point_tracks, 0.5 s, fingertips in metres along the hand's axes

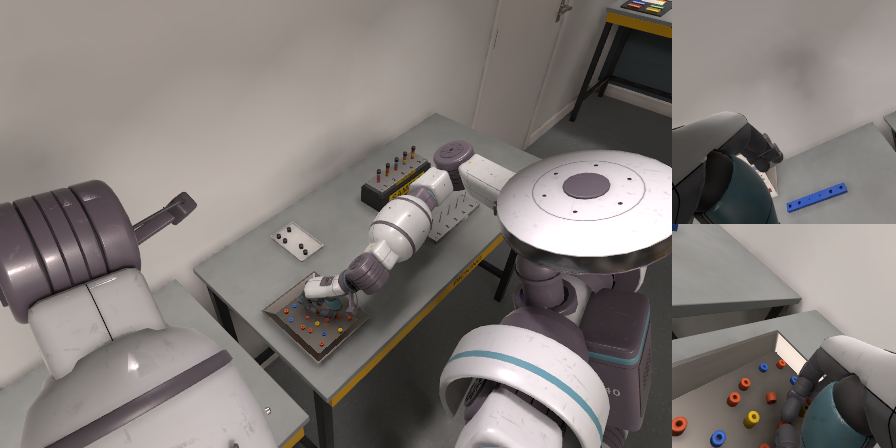R -49 256 1347, -7 69 72, -92 -32 22, 0, tips 24 44 133, 27 70 135, 8 54 92. L -271 119 539, 2 72 70, 83 38 -41, 119, tips 21 14 152, 30 -130 154, 6 -130 154. Base. Camera 1130, -2 -72 -70
0: (319.6, 286.8, 1.261)
1: (321.1, 312.7, 1.345)
2: (314.7, 310.2, 1.349)
3 thumb: (0.024, 0.044, 0.133)
4 index: (0.027, 0.070, 0.135)
5 middle: (0.008, 0.054, 0.092)
10: (55.5, 256.8, 0.455)
11: (140.2, 355.6, 0.510)
12: (65.3, 298.9, 0.568)
13 thumb: (0.021, 0.014, 0.152)
14 index: (0.030, -0.130, 0.154)
15 middle: (0.006, -0.130, 0.154)
base: (0.000, 0.000, 0.000)

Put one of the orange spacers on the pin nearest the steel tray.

0: (323.8, 278.7, 1.254)
1: (325.0, 305.2, 1.338)
2: (318.7, 302.7, 1.342)
3 thumb: (0.024, 0.047, 0.132)
4 index: (0.028, 0.068, 0.134)
5 middle: (0.009, 0.054, 0.084)
10: (55.4, 256.7, 0.455)
11: (140.1, 355.5, 0.510)
12: (65.3, 298.8, 0.568)
